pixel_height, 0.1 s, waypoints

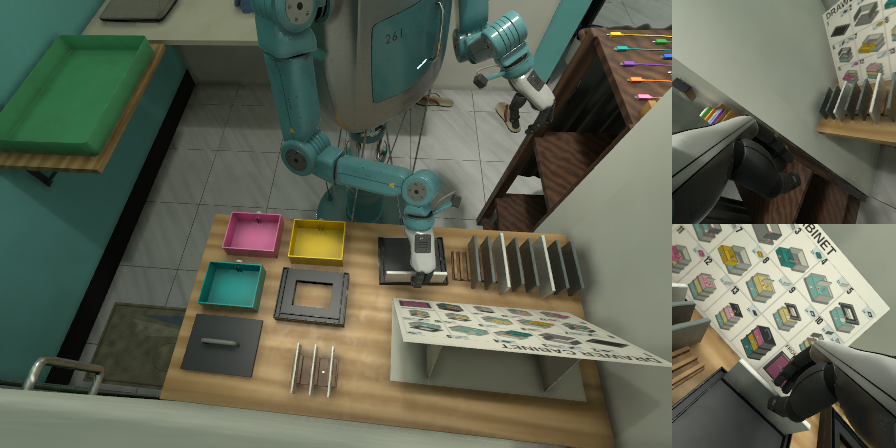R 149 796 299, -3 100 -4, -1 -4 -100, 16, tips 15 31 124, 21 62 125, 4 62 126. L 414 650 610, 10 99 -2, -80 9 59, 16, tips 15 -31 124, 21 -62 125, 4 -62 125. Base. Camera 878, -5 88 48, 100 6 0

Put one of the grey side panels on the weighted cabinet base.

R418267104500500500501t500499500i500500500m500500500 L523125227500500499501t500500500i500500499m500500500 B500500500
